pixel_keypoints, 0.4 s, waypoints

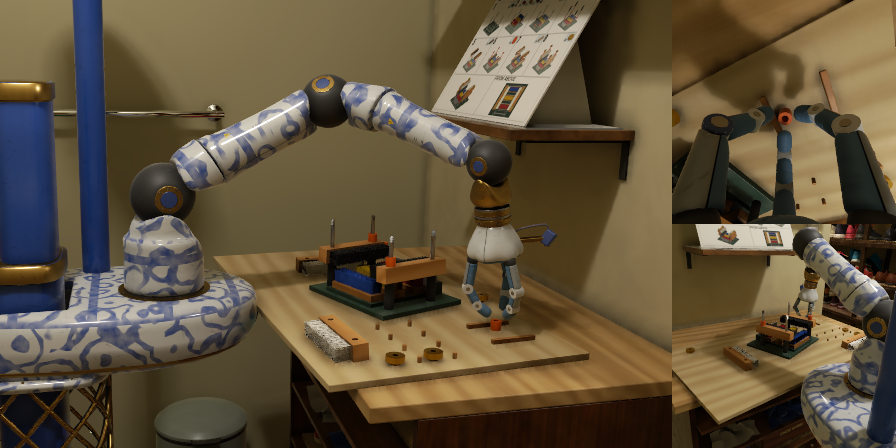R 277 142 1339, 11 96 24, -55 26 -79, 26, tips 0 -21 146, 19 10 147, -18 11 146. Base. Camera 445, 3 -98 -20

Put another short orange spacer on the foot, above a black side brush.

R655529503664622504653637501t500500500i500500500m500500501
